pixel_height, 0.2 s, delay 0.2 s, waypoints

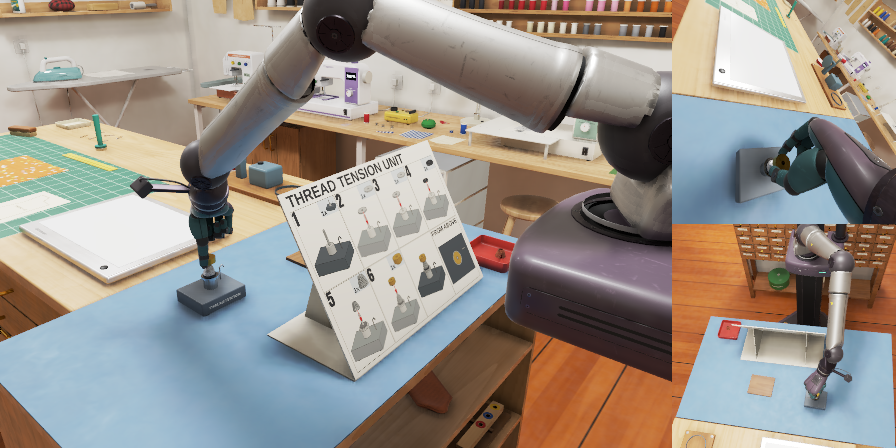R -243 453 915, -1 100 -2, -24 1 97, 10, tips 20 29 124, 16 62 125, 6 45 63, -10 41 57, -21 41 51. Base. Camera 546, 0 39 92, 100 1 0

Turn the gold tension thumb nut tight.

R206255094502591498490t499504499i500496499m500500501r500501499l500500500 B500500500
